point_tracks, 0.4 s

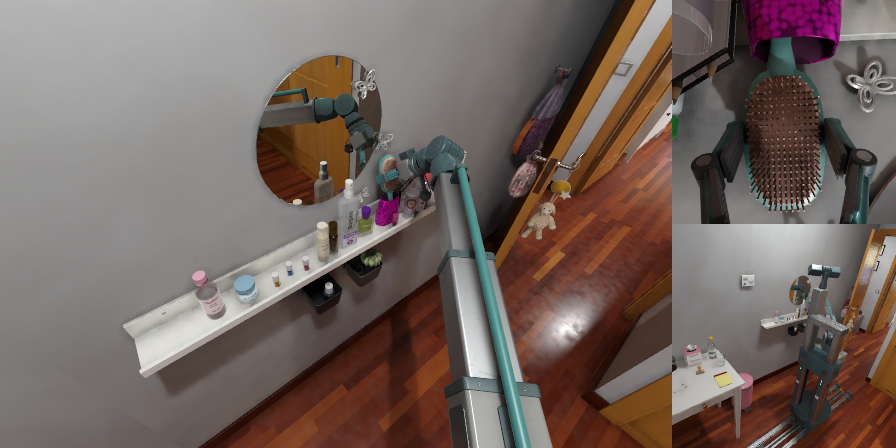R 170 -155 927, -43 8 90, -81 40 -43, 68. Base. Head 52 42. Camera 1593, 0 -74 -67
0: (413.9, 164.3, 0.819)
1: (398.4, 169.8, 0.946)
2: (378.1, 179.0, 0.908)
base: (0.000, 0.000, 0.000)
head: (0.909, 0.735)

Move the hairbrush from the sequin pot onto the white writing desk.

0: (420.1, 164.2, 0.798)
1: (400.7, 166.1, 0.920)
2: (382.4, 174.2, 0.887)
